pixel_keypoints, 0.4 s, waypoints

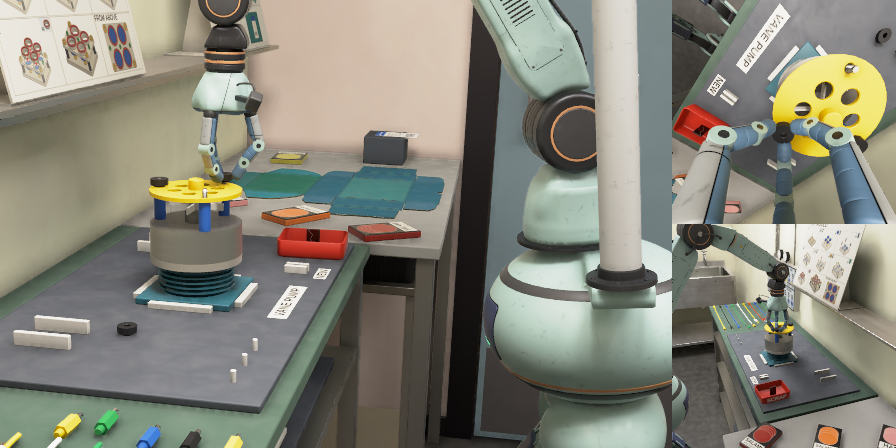R -168 -80 1415, -4 97 25, -100 -2 -8, 20, tips 0 -19 146, 15 8 147, -16 9 146. Base. Camera 465, 3 -97 -24

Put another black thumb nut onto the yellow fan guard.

R389302501394424494383420508t500509496i486492493m513491493 B500500500
